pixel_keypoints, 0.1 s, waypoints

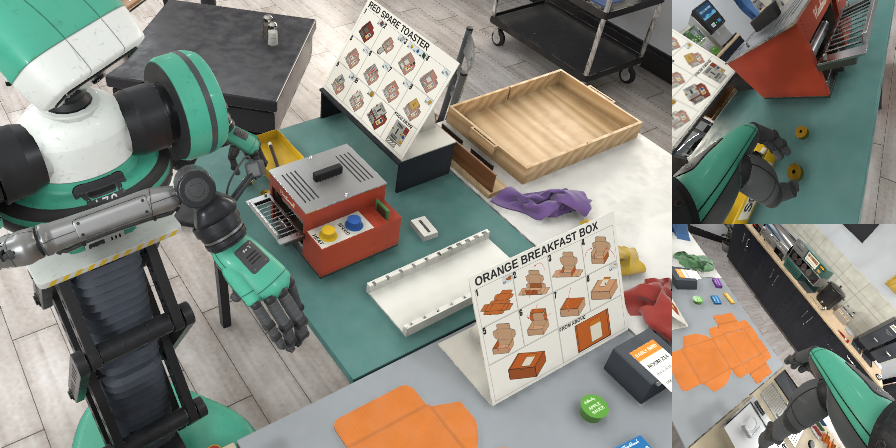R -97 128 1032, -4 73 68, 82 41 -39, 96, tips 15 -12 123, 21 106 124, 4 106 125, -13 107 122, -28 104 102. L -248 -145 2012, -4 74 67, -99 -12 8, 36, tips 15 -21 125, 23 -72 126, 6 -72 126, -10 -40 66, -21 -39 59. Base. Camera 1320, 4 -73 -68

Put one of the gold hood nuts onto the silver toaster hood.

R431544500402605500464660499 L409369500403420500419423501t500500500i500500500m500500500r500500500l500500500 B500499500
